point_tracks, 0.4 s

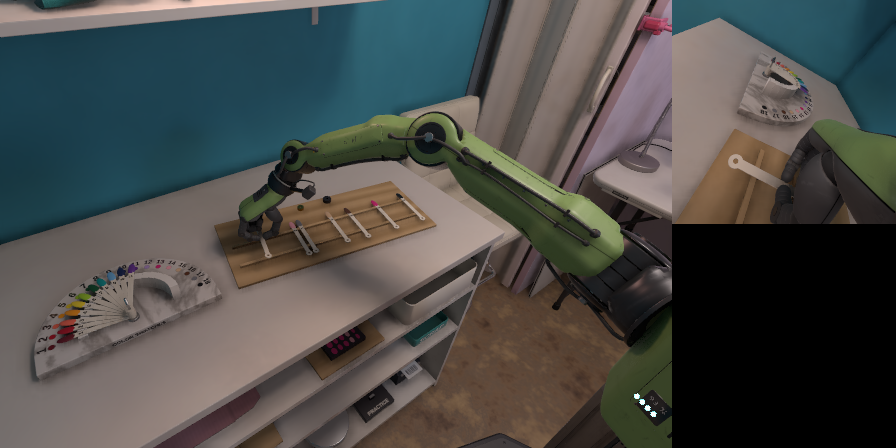R -175 37 902, -3 78 62, -96 16 -24, 0, tips 18 34 107, 19 55 108, 7 43 71, -10 40 63. Base. Camera 659, 4 -77 -64
0: (254.5, 196.4, 0.827)
1: (264.0, 238.2, 0.905)
2: (255.4, 239.6, 0.900)
3: (0.018, 0.034, 0.107)
4: (0.019, 0.055, 0.108)
5: (0.007, 0.043, 0.071)
6: (-0.010, 0.040, 0.063)
base: (0.000, 0.000, 0.000)

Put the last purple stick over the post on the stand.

0: (218.2, 201.8, 0.748)
1: (239.0, 243.5, 0.831)
2: (229.7, 246.1, 0.827)
3: (0.018, 0.036, 0.106)
4: (0.019, 0.054, 0.108)
5: (0.006, 0.043, 0.070)
